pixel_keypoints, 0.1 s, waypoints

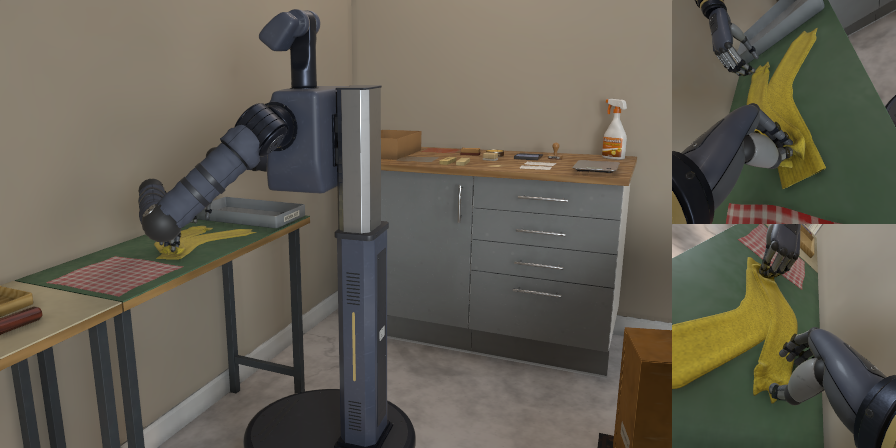R -471 -24 2276, 2 97 25, -59 21 -78, 46, tips 15 16 125, 21 77 125, 4 78 126, -13 77 122, -28 80 109. L -496 70 2012, 2 97 24, -10 25 -96, 0, tips 13 -38 124, 19 -51 126, 4 -51 125, -12 -47 122, -27 -49 109. Base. Camera 585, -2 -97 -25

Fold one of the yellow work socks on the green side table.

R361440501372488503356494500t500500500i500500500m500500500r500500500l500500500 L336476500t505478492i501512495m500506497r500499500l500499500 B500500500
